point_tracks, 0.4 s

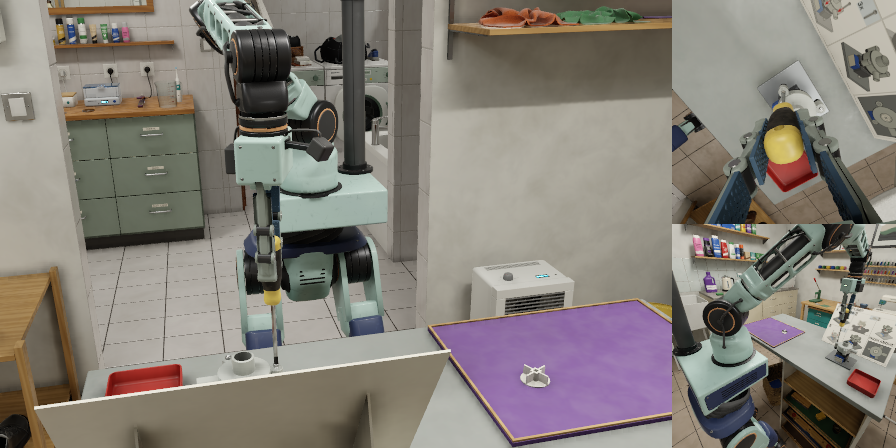R -93 51 934, 1 94 33, -10 33 -94, 30. Base. Camera 636, -2 -94 -34
0: (265.0, 177.0, 0.894)
1: (272.2, 252.7, 0.958)
2: (265.4, 266.6, 0.911)
base: (0.000, 0.000, 0.000)

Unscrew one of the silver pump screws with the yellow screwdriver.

0: (265.1, 178.0, 0.893)
1: (265.7, 258.5, 0.940)
2: (274.1, 262.5, 0.926)
